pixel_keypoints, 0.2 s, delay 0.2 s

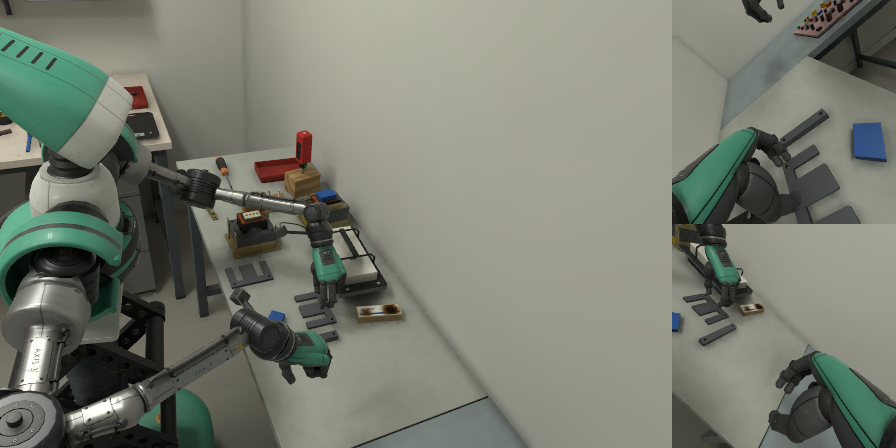R -65 285 978, -9 80 60, 84 -27 48, 30, tips 15 25 124, 24 69 126, 6 70 125, -10 40 66, -22 40 59. L -38 189 1333, -8 80 59, -39 -57 72, 41, tips 15 -19 124, 24 -75 126, 6 -75 125, -10 -40 66, -21 -39 60. Base. Camera 1005, 8 -80 -59

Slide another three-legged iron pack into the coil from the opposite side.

R469657500453729499477711501t500500500m500499500r500500500l500500500 L482568525475609521482629526t500500500i500500500r500500500l500500500 B500500500
